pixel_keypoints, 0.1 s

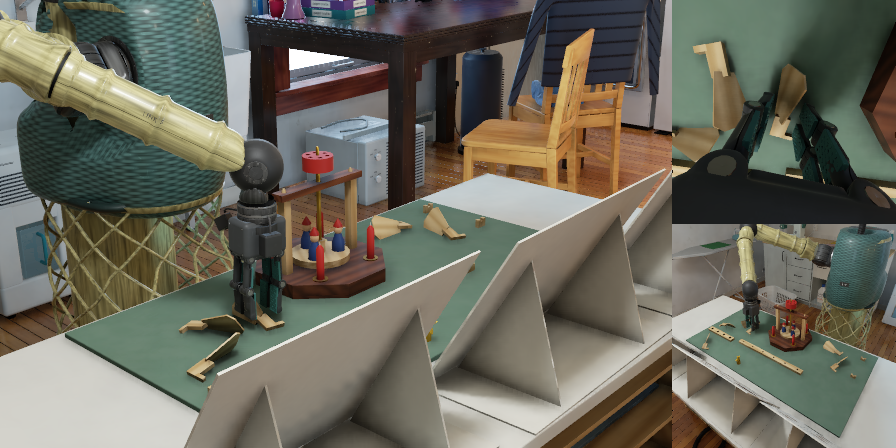R -128 128 1583, -1 95 31, 80 -18 58, 36. Base. Camera 702, -2 -94 -34

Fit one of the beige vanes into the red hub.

R421521503 B500500500
